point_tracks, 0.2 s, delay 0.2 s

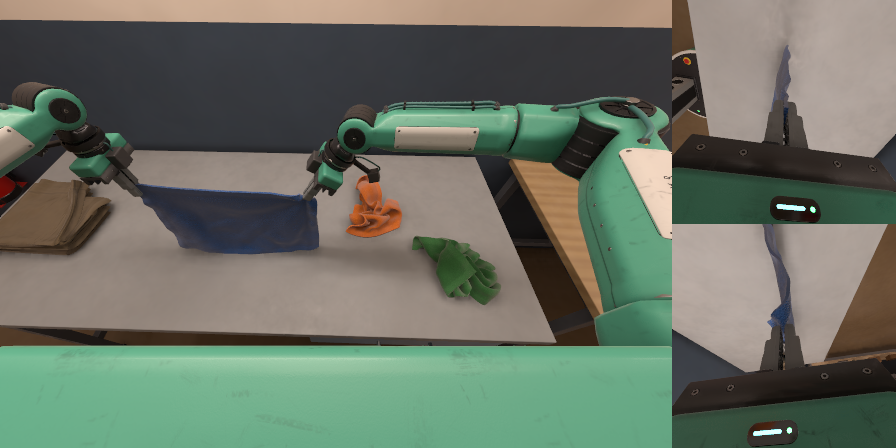R -67 -74 618, -53 50 69, 0 81 -59, 4. L -481 -82 608, 7 58 81, 1 -81 58, 3. Base. Head 0 54. Camera 1538, 0 -58 -81
0: (333.2, 159.9, 0.535)
1: (308.0, 189.3, 0.625)
2: (307.4, 196.4, 0.611)
10: (93.4, 148.0, 0.511)
11: (137.9, 185.5, 0.615)
12: (133.4, 192.5, 0.601)
base: (0.000, 0.000, 0.000)
head: (0.000, 0.948)

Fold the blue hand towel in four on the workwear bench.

0: (333.0, 177.3, 0.544)
1: (308.3, 203.5, 0.635)
2: (307.7, 211.5, 0.619)
10: (97.7, 166.3, 0.520)
11: (140.6, 200.5, 0.623)
12: (136.7, 206.9, 0.611)
